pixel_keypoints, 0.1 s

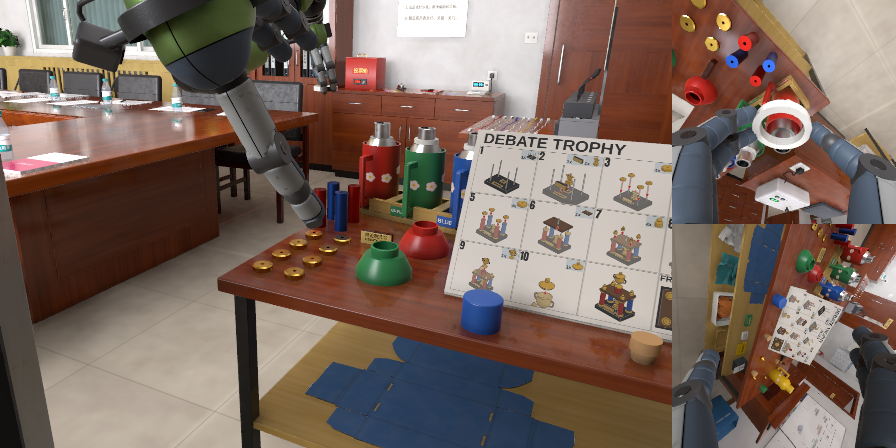R -27 -77 382, 42 36 83, -11 -89 44, 126, tips 0 -75 146, 12 74 147, -12 74 147. L -26 -328 1259, 23 91 34, -22 -29 93, 48, tips 0 32 145, 12 -34 147, -12 -33 146. Base. Camera 405, 1 -95 -32

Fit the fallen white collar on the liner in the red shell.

R354159499470471500454226500 L476213500486291494490293505t500484496i500513498m500513497 B550493507
